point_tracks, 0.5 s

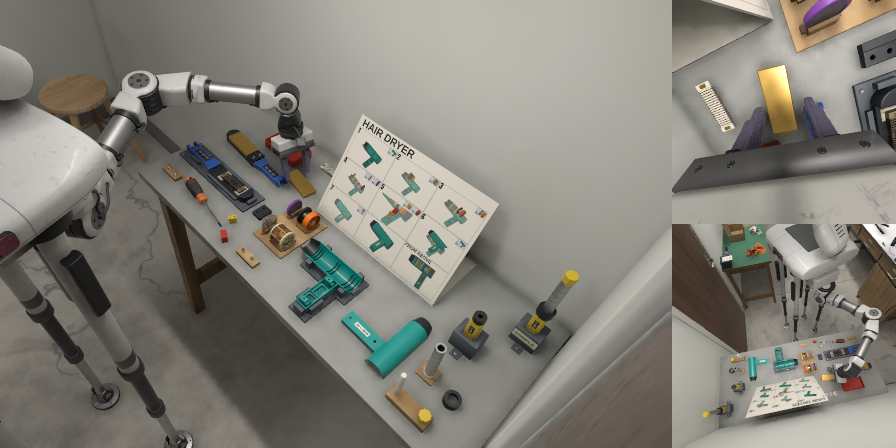R -113 -151 1411, 7 79 61, -82 40 -42, 56. Base. Camera 1021, 7 -66 -75
0: (290.7, 133.3, 1.338)
1: (306.8, 166.1, 1.427)
2: (284.5, 175.3, 1.396)
base: (0.000, 0.000, 0.000)

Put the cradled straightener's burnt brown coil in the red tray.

0: (242.6, 126.4, 1.295)
1: (260.1, 160.1, 1.386)
2: (241.4, 169.2, 1.356)
